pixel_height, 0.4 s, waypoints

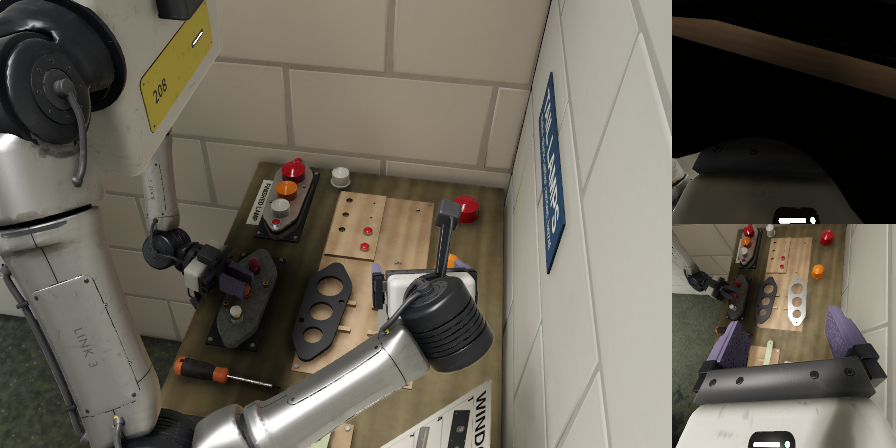R 97 632 546, -5 56 83, 100 1 5, 94. L -188 956 817, 89 12 -43, 43 1 90, 19. Camera 1010, -1 70 72, 100 1 0

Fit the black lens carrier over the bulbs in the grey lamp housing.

R417278378 L242282056500500500512
